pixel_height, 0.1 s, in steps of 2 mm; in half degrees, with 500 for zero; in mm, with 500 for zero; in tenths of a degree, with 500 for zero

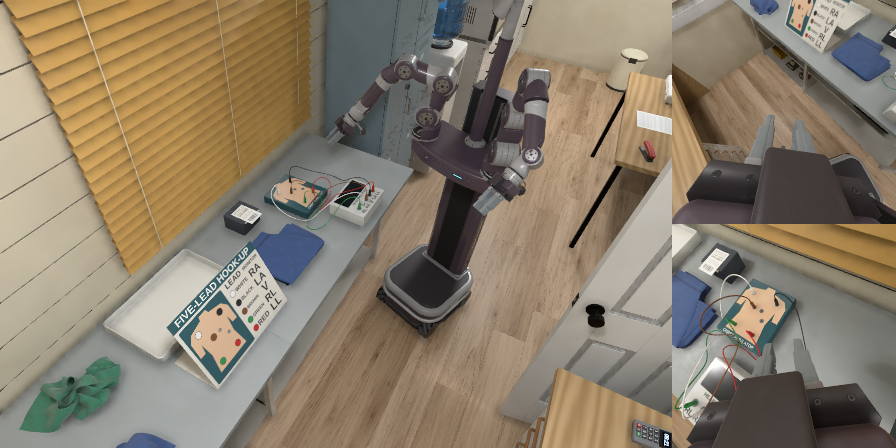R 22 1222 1788, -65 75 -15, -22 0 98, 28. L 518 998 1098, -64 69 -35, -25 24 94, 28. Base. Camera 2253, 3 70 71, 100 -4 0

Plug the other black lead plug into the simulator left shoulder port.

done
